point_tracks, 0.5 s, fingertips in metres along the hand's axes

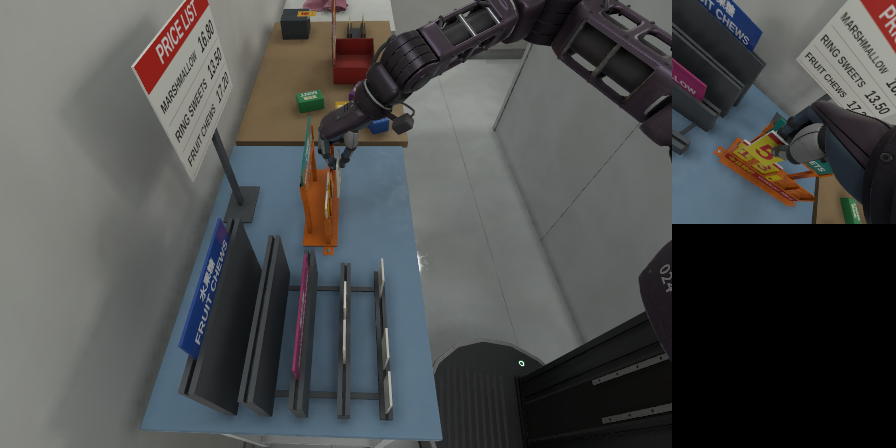R 4 -112 595, 0 60 80, -100 -2 1, 0, tips 13 33 105, 20 46 105, 5 45 106, -8 34 49, -18 35 44. Base. Camera 1482, -2 -60 -80
0: (338.0, 101.7, 0.499)
1: (342.7, 161.3, 0.595)
2: (331.7, 161.0, 0.595)
3 thumb: (0.013, 0.033, 0.105)
4 index: (0.020, 0.046, 0.105)
5 middle: (0.005, 0.045, 0.106)
6 ring: (-0.008, 0.034, 0.049)
7 little: (-0.018, 0.035, 0.044)
base: (0.000, 0.000, 0.000)

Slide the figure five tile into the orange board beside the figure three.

0: (330.7, 72.3, 0.584)
1: (335.6, 128.5, 0.680)
2: (325.9, 128.2, 0.680)
3 thumb: (0.013, 0.042, 0.102)
4 index: (0.019, 0.043, 0.104)
5 middle: (0.005, 0.040, 0.103)
6 ring: (-0.008, 0.035, 0.048)
7 little: (-0.017, 0.034, 0.045)
